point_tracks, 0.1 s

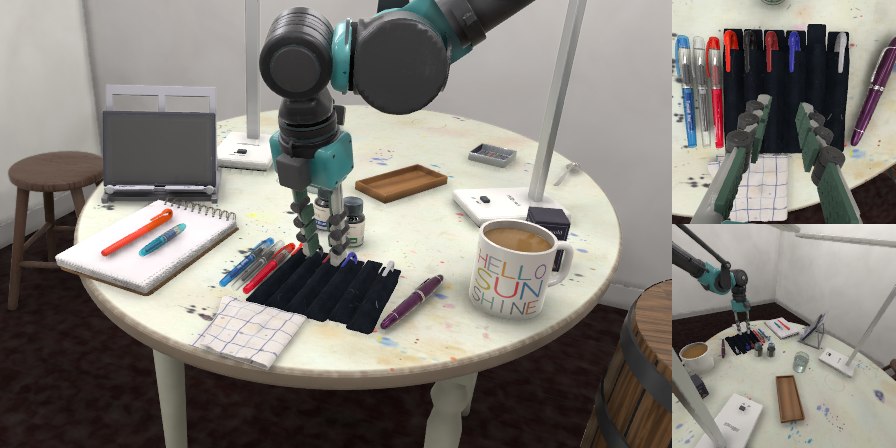R -16 26 769, 9 78 62, 84 28 -46, 29. Camera 432, 5 -90 -44
0: (312.5, 164.3, 0.694)
1: (307.0, 237.7, 0.780)
2: (338.8, 248.9, 0.758)

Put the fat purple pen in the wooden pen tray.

0: (352.1, 173.5, 0.676)
1: (346.9, 244.4, 0.766)
2: (379.8, 256.4, 0.742)
